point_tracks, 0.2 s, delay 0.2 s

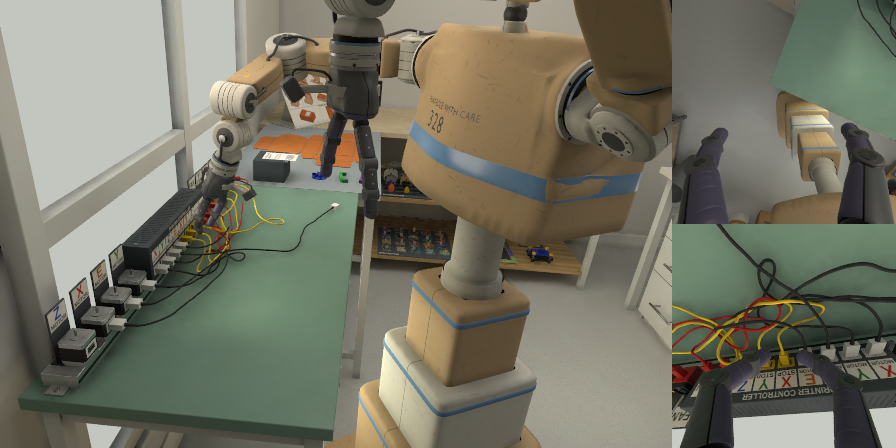R -300 1 1137, -37 80 47, -31 37 -87, 29, tips 0 -23 146, 0 22 147. L 14 -50 639, -5 91 42, -37 -40 84, 126, tips 0 75 146, 0 -74 147. Base. Camera 583, 5 -91 -42
0: (218.5, 179.9, 1.080)
1: (210.8, 219.7, 1.159)
2: (199.3, 227.7, 1.116)
3: (0.000, -0.023, 0.146)
4: (0.000, 0.022, 0.147)
10: (351.3, 90.5, 0.589)
11: (325.7, 167.2, 0.700)
12: (369.5, 205.7, 0.578)
13: (0.000, 0.075, 0.146)
14: (0.000, -0.074, 0.147)
base: (0.000, 0.000, 0.000)

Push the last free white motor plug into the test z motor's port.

0: (241.4, 158.4, 1.140)
1: (249.2, 201.9, 1.214)
2: (230.5, 206.5, 1.182)
3: (0.000, -0.024, 0.146)
4: (0.000, 0.024, 0.147)
10: (351.4, 90.3, 0.589)
11: (325.6, 167.0, 0.701)
12: (369.4, 205.5, 0.578)
